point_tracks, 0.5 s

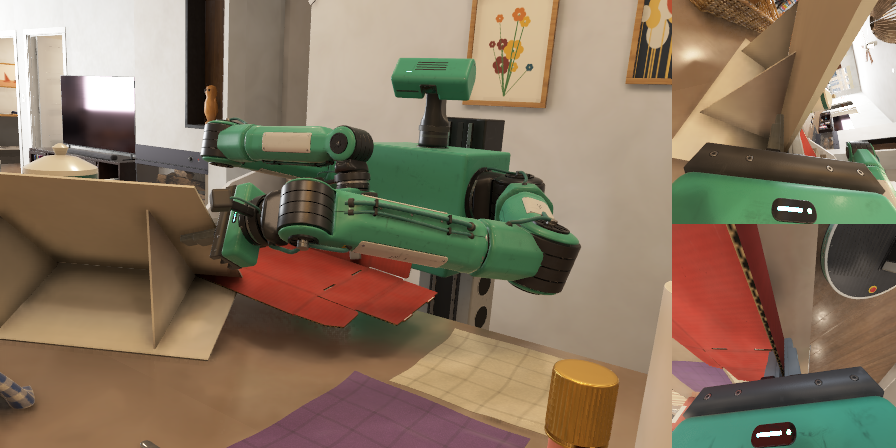R 40 56 1073, 6 100 -5, 49 1 87, 3. L -215 17 831, -85 15 51, 11 -89 45, 3. Base. Camera 1286, 6 -98 -20
0: (352.2, 189.8, 1.079)
1: (353.2, 252.1, 1.063)
2: (358.7, 251.7, 1.083)
10: (252.8, 222.2, 0.770)
11: (192.2, 227.8, 0.836)
12: (188.7, 241.5, 0.826)
base: (0.000, 0.000, 0.000)

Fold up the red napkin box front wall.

0: (352.4, 190.1, 1.078)
1: (354.2, 252.4, 1.065)
2: (359.0, 251.9, 1.083)
10: (251.1, 221.2, 0.769)
11: (190.5, 227.5, 0.835)
12: (187.4, 239.5, 0.826)
